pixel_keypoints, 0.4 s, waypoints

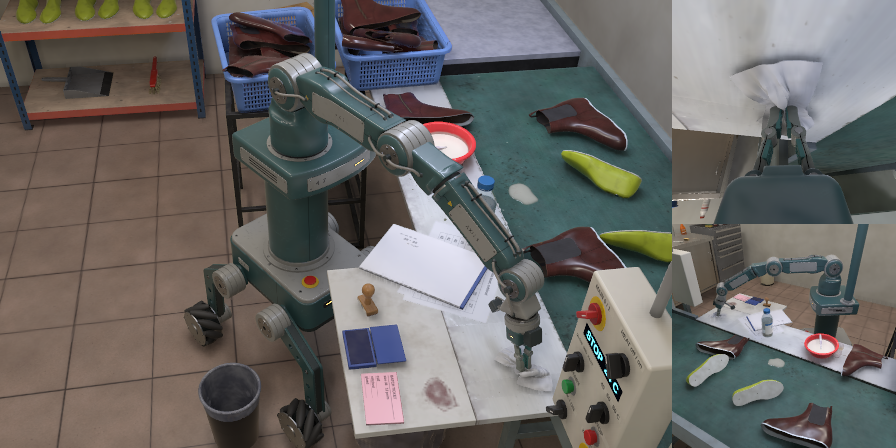R 390 292 1513, 14 90 42, 88 -30 36, 4. Base. Camera 1894, 0 -76 -66

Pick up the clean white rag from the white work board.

R685619493683695494689691492 B500500500
